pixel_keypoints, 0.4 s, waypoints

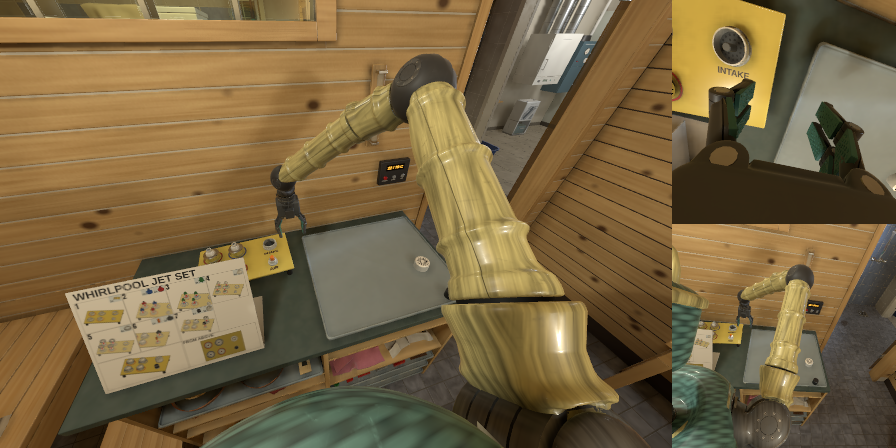R -178 22 900, -1 76 65, 96 -18 22, 79. Base. Head -22 40. Camera 753, 0 -77 -64

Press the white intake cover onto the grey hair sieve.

R490474483479515484503508484 B500500500 E501500
